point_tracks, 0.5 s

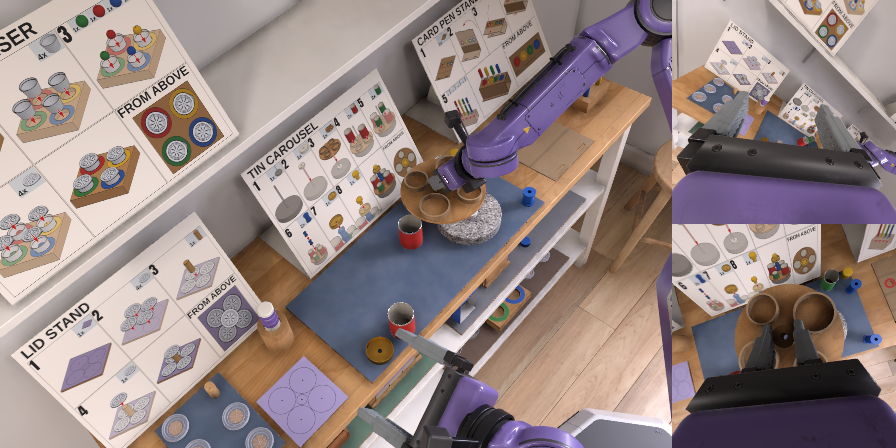R 213 -92 1209, -23 13 96, 81 -53 26, 29. L 66 185 730, -67 -30 68, 44 -90 5, 94. Camera 1173, -15 -60 -79
0: (467.9, 163.5, 1.093)
1: (432.1, 183.3, 1.202)
2: (450.6, 170.9, 1.215)
10: (471.0, 428.3, 0.649)
11: (409.8, 333.4, 0.733)
12: (368.5, 418.9, 0.728)

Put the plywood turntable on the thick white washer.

0: (484.2, 143.6, 1.127)
1: (459.3, 155.9, 1.246)
2: (476.6, 150.8, 1.247)
10: (471.4, 428.0, 0.649)
11: (410.0, 333.2, 0.733)
12: (368.8, 418.8, 0.727)
